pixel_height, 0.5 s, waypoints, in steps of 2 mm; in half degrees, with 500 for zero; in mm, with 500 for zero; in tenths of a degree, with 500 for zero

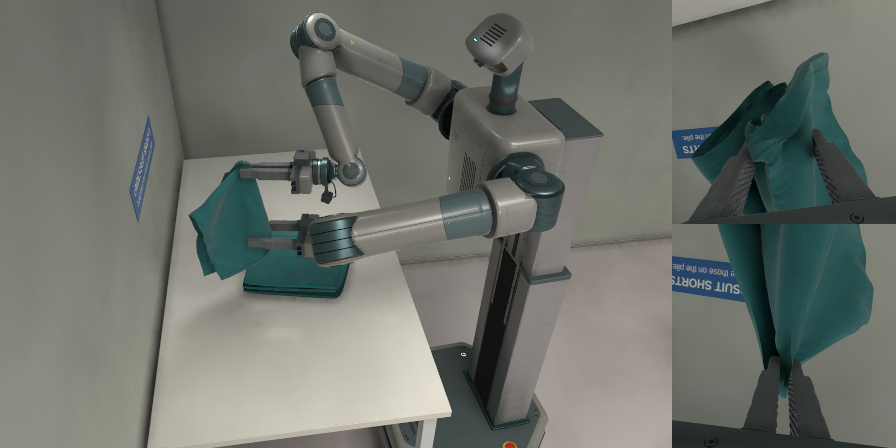R -224 749 1206, -100 2 7, -7 0 -100, 10. L -219 945 1208, -100 3 8, -8 0 -100, 60. Base. Camera 2007, 0 60 80, 100 1 0

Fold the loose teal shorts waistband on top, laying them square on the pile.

R245173632501500513495 L245238532501500514500 B500500500
